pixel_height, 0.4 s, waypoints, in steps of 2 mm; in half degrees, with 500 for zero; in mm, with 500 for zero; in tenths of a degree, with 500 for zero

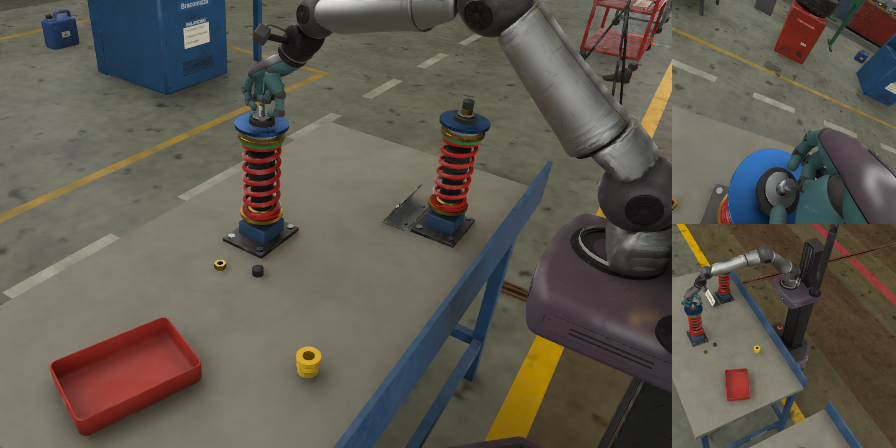R -114 468 1094, -6 98 -16, -69 8 71, 24, tips 16 20 107, 17 74 108, 6 44 74, -10 41 66, -21 39 59. Base. Camera 1502, 4 55 84, 100 -7 0

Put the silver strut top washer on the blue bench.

R262119512499499499499t500500500i500500500m500500500r500500500l500500500 B500500500
